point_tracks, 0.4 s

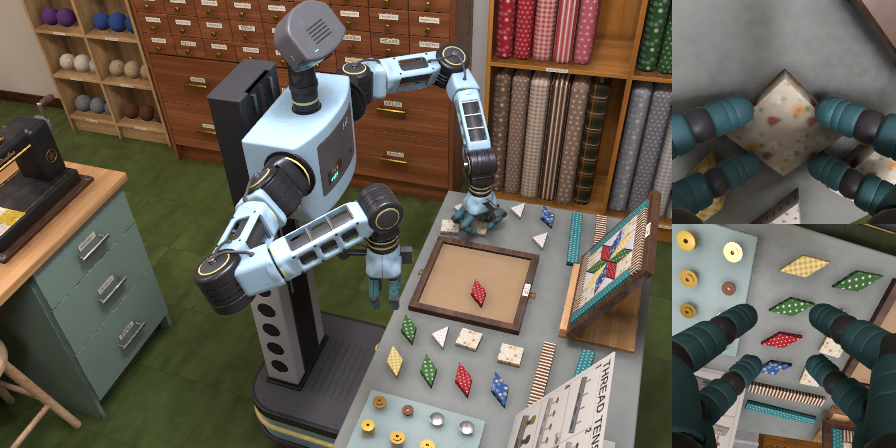R 99 139 1356, 10 76 65, 12 -65 75, 30, tips 19 -23 131, 19 23 131, -19 23 131, -19 -23 131. L 383 16 1861, 10 76 64, -92 31 -23, 30, tips 19 23 109, 19 -23 109, -19 -22 109, -19 22 109. Base. Camera 1250, -10 -76 -64
0: (382.4, 248.9, 1.278)
1: (384.8, 303.1, 1.337)
2: (386.5, 284.6, 1.374)
3: (0.019, -0.023, 0.131)
4: (0.019, 0.023, 0.131)
5: (-0.019, 0.023, 0.131)
6: (-0.019, -0.023, 0.131)
10: (479.0, 193.9, 1.784)
11: (469.1, 231.9, 1.856)
12: (485.4, 226.1, 1.867)
13: (0.019, 0.023, 0.109)
14: (0.019, -0.023, 0.109)
15: (-0.019, -0.022, 0.109)
16: (-0.019, 0.022, 0.109)
base: (0.000, 0.000, 0.000)

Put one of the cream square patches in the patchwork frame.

0: (382.4, 248.8, 1.278)
1: (384.8, 303.2, 1.337)
2: (386.5, 284.5, 1.375)
3: (0.019, -0.024, 0.132)
10: (478.1, 186.3, 1.759)
11: (470.6, 224.2, 1.832)
12: (482.1, 220.1, 1.840)
13: (0.019, 0.018, 0.106)
14: (0.019, -0.015, 0.104)
15: (-0.019, -0.014, 0.105)
16: (-0.019, 0.015, 0.105)
